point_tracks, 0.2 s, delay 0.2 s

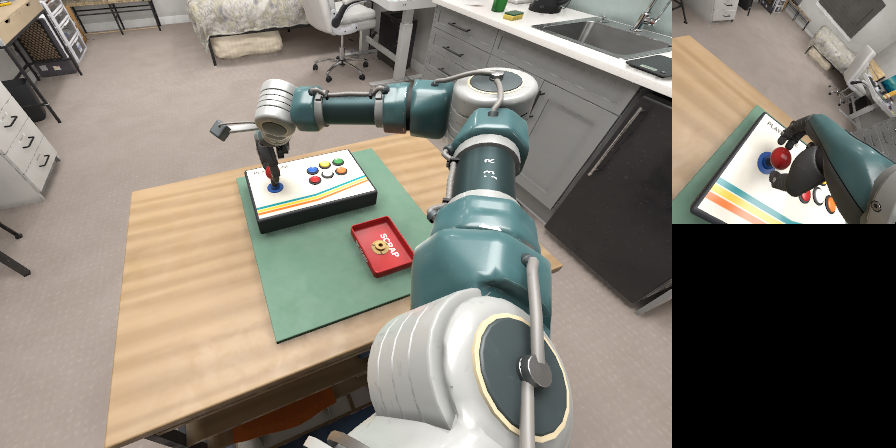R -151 -126 713, 1 68 73, -40 -67 63, 41, tips 14 19 124, 24 75 126, 6 75 125, -10 40 66, -22 40 59. Head -56 47. Camera 557, 0 -68 -74
0: (261.7, 122.4, 0.625)
1: (274.7, 176.9, 0.694)
2: (267.8, 162.4, 0.732)
3: (0.014, 0.019, 0.124)
4: (0.024, 0.075, 0.126)
5: (0.006, 0.075, 0.125)
6: (-0.010, 0.040, 0.066)
7: (-0.022, 0.040, 0.059)
head: (-0.985, 0.824)

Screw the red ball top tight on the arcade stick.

0: (262.2, 122.4, 0.626)
1: (281.7, 173.1, 0.704)
2: (260.8, 165.6, 0.724)
6: (-0.010, 0.040, 0.065)
7: (-0.021, 0.039, 0.060)
